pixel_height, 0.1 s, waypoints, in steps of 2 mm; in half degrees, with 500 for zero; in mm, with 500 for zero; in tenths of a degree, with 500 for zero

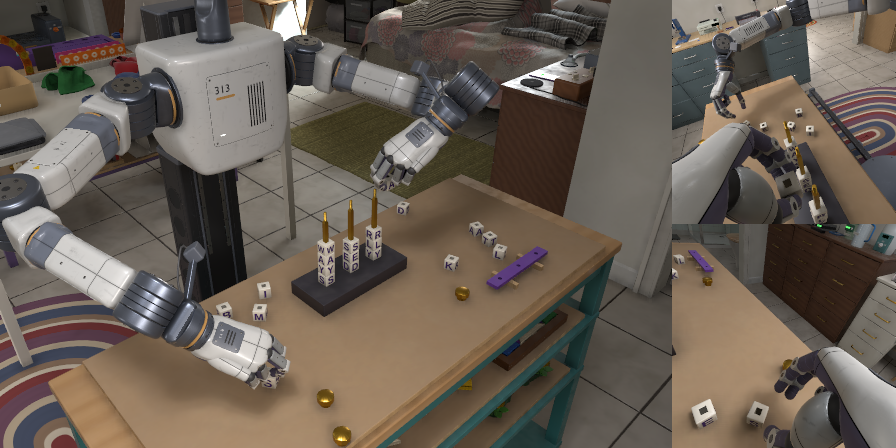R -129 680 675, 10 91 39, 97 0 -25, 36, tips 14 21 124, 23 72 125, 6 73 126, -10 40 66, -21 39 59. L 89 527 992, -27 91 30, 75 0 66, 19, tips 15 -29 124, 24 -63 125, 6 -62 126, -10 -43 56, -22 -42 51. Base. Camera 1564, -1 53 85, 100 1 0

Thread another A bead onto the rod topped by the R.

R261364437500500500501t500500500i500500500m500499500r500500500l500501500 L381177517499499500486t502479493i499510497m500511496r500500500l501501501 B500500500
